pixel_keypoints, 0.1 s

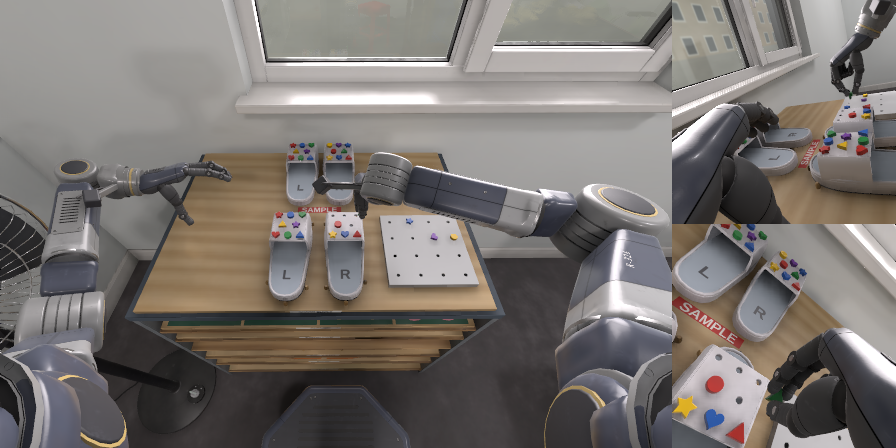R 62 -34 645, 0 60 80, 0 -80 60, 5, tips 15 35 125, 24 54 125, 6 56 126, -10 40 62, -22 40 56. L -298 -56 633, 65 53 55, -67 73 10, 96, tips 15 23 117, 21 -116 118, 4 -117 119, -12 -117 115, -28 -114 95. Base. Head 0 52. Camera 622, 0 -61 -79

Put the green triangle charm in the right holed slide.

R519428506517487508516478502t500505498i500498499m499497498r500500500l500499500 L323415499359488499388438500t500500500i500499499m500500500r500500500l500500500 B500500500
